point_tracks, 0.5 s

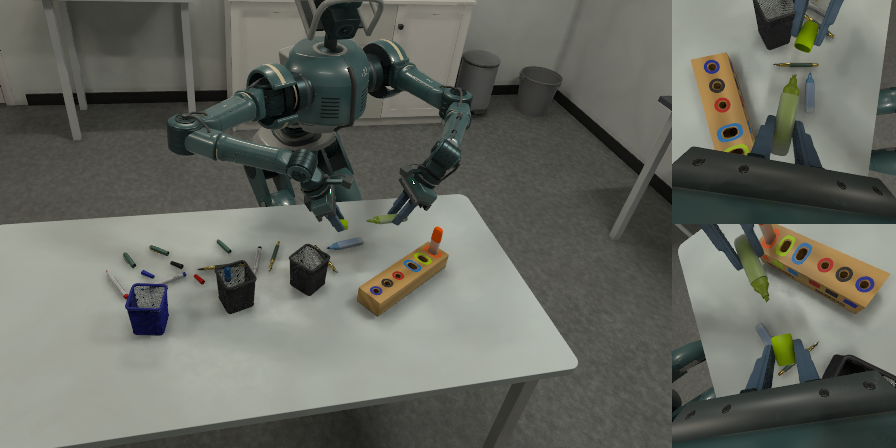R 8 -5 1463, 41 62 66, 4 72 -70, 27. L 155 -20 1492, -55 72 41, -27 -62 74, 25. Base. Camera 1045, 9 -78 -62
0: (317.9, 189.9, 1.384)
1: (337.8, 214.4, 1.480)
2: (338.5, 227.6, 1.447)
10: (422.6, 180.7, 1.442)
11: (391.3, 210.0, 1.508)
12: (397.3, 220.6, 1.475)
base: (0.000, 0.000, 0.000)

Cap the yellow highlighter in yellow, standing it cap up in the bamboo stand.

0: (327.6, 192.1, 1.385)
1: (349.3, 215.2, 1.478)
2: (354.1, 225.5, 1.446)
10: (422.6, 180.6, 1.442)
11: (391.6, 210.5, 1.506)
12: (396.9, 219.9, 1.477)
